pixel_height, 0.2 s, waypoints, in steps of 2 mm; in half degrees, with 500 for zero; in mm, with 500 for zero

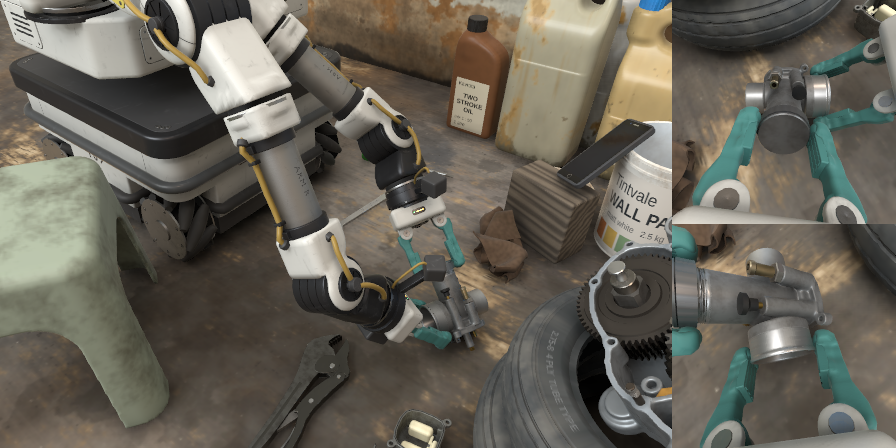R 120 561 505, 67 67 31, 42 0 -91, 47. L 139 514 570, 36 66 -66, -93 28 -23, 39. Camera 600, 0 61 79, 100 1 0

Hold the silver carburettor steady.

R426321020500500500491 L436264043512522478497
